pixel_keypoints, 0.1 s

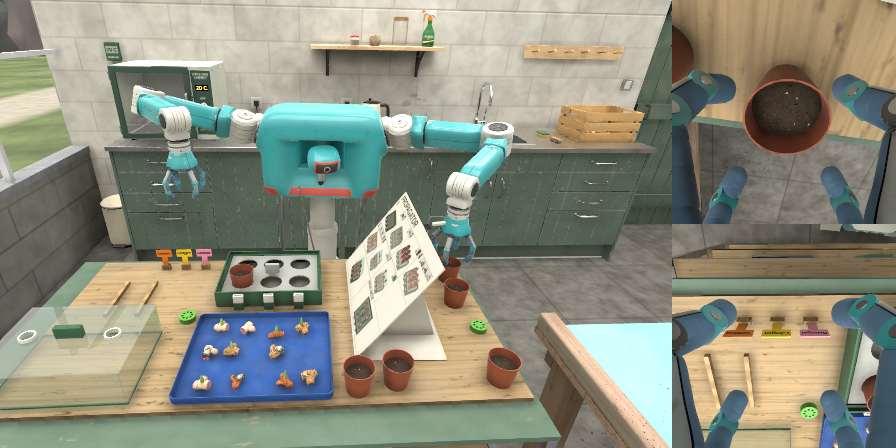R -455 -101 1185, -2 89 45, 74 31 -59, 80, tips 0 -46 123, 46 0 123, 0 46 123, -47 0 123. L 341 88 1156, -2 89 45, -85 -25 47, 80, tips 0 47 123, 47 0 123, 0 -47 123, -47 0 123. Base. Camera 692, 2 -90 -45

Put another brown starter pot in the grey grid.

R345392500t500500500i500500500m500500500r500500500 L618503515598549512627562516t500496500i495500500m500505500r505500500 B500500500
